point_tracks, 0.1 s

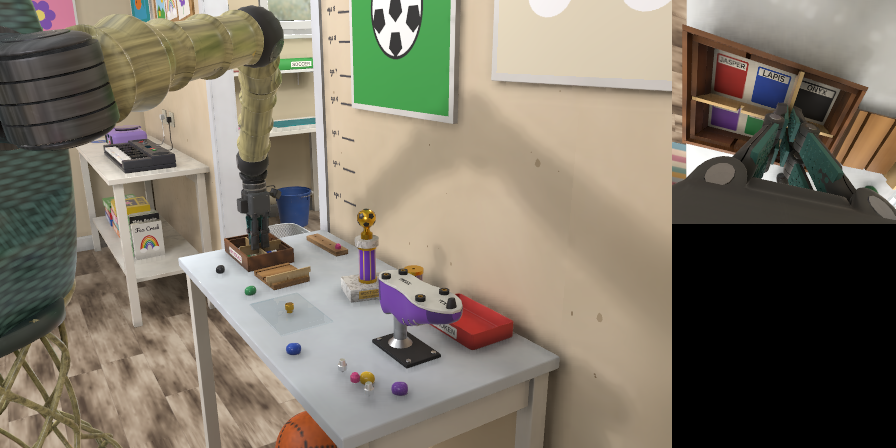R -214 50 1678, 4 96 29, 48 24 -84, 3. Base. Camera 1344, -3 -96 -29
0: (254.6, 199.3, 1.643)
1: (256.4, 240.1, 1.688)
2: (259.5, 242.3, 1.668)
base: (0.000, 0.000, 0.000)

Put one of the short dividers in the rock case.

0: (254.5, 201.0, 1.644)
1: (256.5, 241.8, 1.688)
2: (259.1, 243.8, 1.671)
